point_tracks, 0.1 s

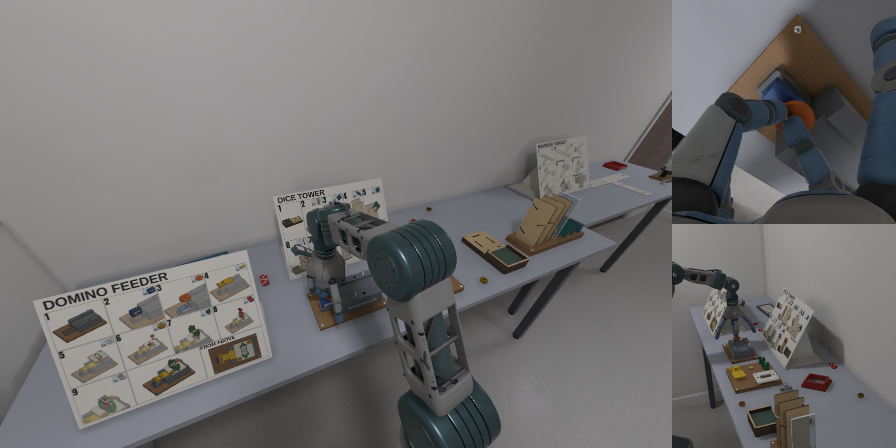R -27 206 765, 1 81 59, 93 -22 30, 1, tips 0 -9 157, 99 0 155, 0 11 157, -98 0 156. Base. Camera 689, 0 -81 -58
0: (325.0, 262.4, 0.694)
1: (322.8, 291.9, 0.761)
2: (329.4, 289.8, 0.768)
3: (0.000, -0.009, 0.157)
4: (0.099, 0.000, 0.155)
5: (0.000, 0.011, 0.157)
6: (-0.098, 0.000, 0.156)
base: (0.000, 0.000, 0.000)

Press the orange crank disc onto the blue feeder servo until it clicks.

0: (324.6, 263.8, 0.696)
1: (323.0, 293.1, 0.763)
2: (329.2, 291.0, 0.769)
3: (0.000, -0.002, 0.153)
4: (0.098, 0.000, 0.156)
5: (0.000, 0.000, 0.151)
